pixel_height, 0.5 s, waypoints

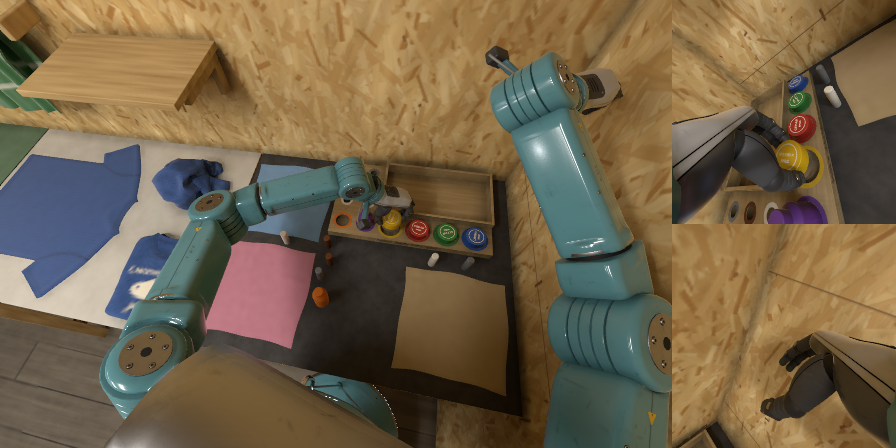R 353 379 404, 26 87 41, 93 -34 15, 58, tips 15 10 124, 21 83 126, 4 83 126. L 105 702 392, -1 100 0, -96 -1 -27, 44, tips 15 -16 124, 21 -75 125, 4 -76 125. Base. Camera 781, -5 88 48, 100 6 0

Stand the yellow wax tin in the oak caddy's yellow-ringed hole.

R560111403500500500501t500500500i500500500 L391220063501500500485t502483497i499510498m500506498 B500500500
